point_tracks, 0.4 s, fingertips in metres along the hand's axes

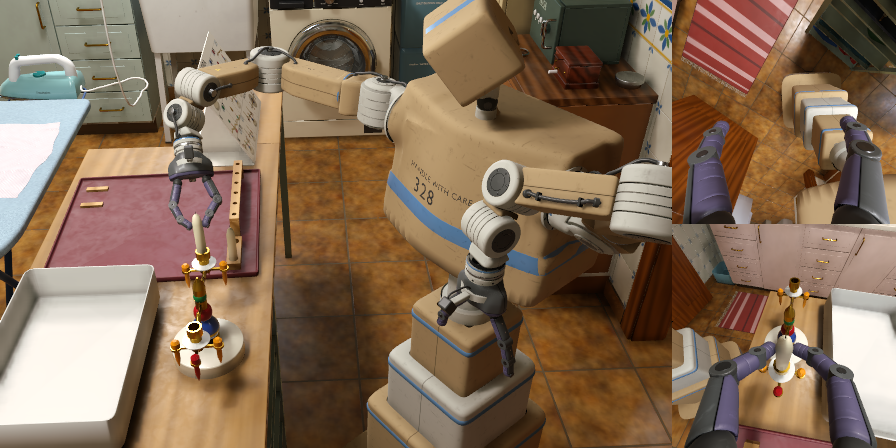R -284 -4 1456, 17 95 -27, -98 13 -16, 17, tips 0 -17 146, 0 16 147. L 230 198 1185, 1 81 58, -62 -45 64, 126, tips 0 75 146, 0 -74 147. Base. Camera 1894, -1 -81 -58
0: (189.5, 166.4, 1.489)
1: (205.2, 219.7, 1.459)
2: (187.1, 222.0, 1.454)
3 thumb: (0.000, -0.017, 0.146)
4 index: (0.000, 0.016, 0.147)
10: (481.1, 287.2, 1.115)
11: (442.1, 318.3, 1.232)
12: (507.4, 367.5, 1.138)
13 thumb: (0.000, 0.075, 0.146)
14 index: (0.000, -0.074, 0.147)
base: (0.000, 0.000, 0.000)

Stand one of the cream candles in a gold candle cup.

0: (189.5, 166.4, 1.489)
1: (209.1, 219.2, 1.461)
2: (183.1, 222.4, 1.452)
3 thumb: (0.000, -0.024, 0.146)
4 index: (0.000, 0.024, 0.147)
10: (481.1, 287.2, 1.115)
11: (442.1, 318.4, 1.232)
12: (507.4, 367.6, 1.138)
